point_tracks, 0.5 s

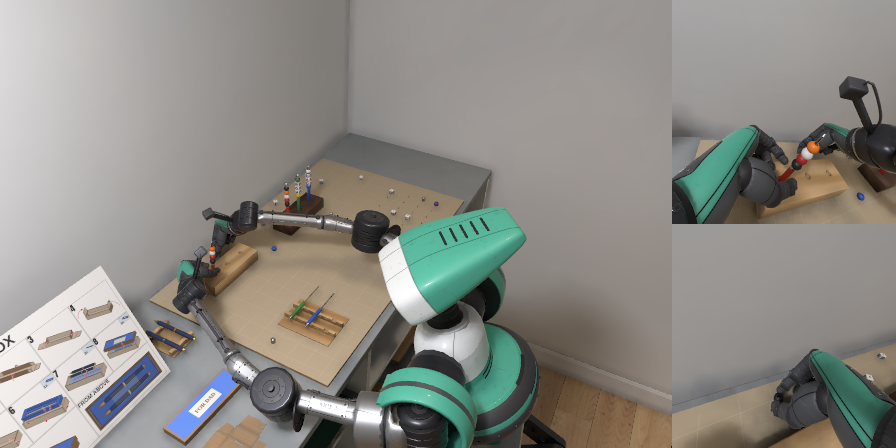R -355 77 1705, -39 81 43, -32 -56 77, 4, tips 15 31 125, 16 56 127, 6 44 74, -10 40 66, -22 39 60. L -337 118 1567, 45 -3 89, 86 30 -42, 11, tips 15 -28 125, 15 -65 125, 6 -43 74, -10 -41 66, -22 -39 60. Base. Camera 1092, 1 -81 -58
0: (226.5, 215.6, 1.654)
1: (214.4, 251.7, 1.696)
2: (213.1, 246.8, 1.714)
3: (0.015, 0.031, 0.125)
4: (0.016, 0.056, 0.127)
5: (0.006, 0.044, 0.074)
6: (-0.010, 0.040, 0.066)
7: (-0.022, 0.039, 0.060)
10: (178.9, 271.4, 1.459)
11: (214.0, 268.9, 1.560)
12: (205.1, 265.0, 1.573)
13: (0.015, -0.028, 0.125)
14: (0.015, -0.065, 0.125)
15: (0.006, -0.043, 0.074)
16: (-0.010, -0.041, 0.066)
17: (-0.022, -0.039, 0.060)
base: (0.000, 0.000, 0.000)

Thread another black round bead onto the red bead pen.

0: (225.7, 194.3, 1.573)
1: (212.8, 232.3, 1.616)
2: (211.6, 228.2, 1.632)
3: (0.016, 0.037, 0.123)
4: (0.017, 0.051, 0.124)
5: (0.007, 0.044, 0.069)
6: (-0.010, 0.041, 0.061)
7: (-0.021, 0.040, 0.056)
10: (179.1, 270.9, 1.459)
11: (214.2, 268.4, 1.559)
12: (205.2, 264.5, 1.573)
14: (0.015, -0.066, 0.125)
17: (-0.021, -0.039, 0.059)
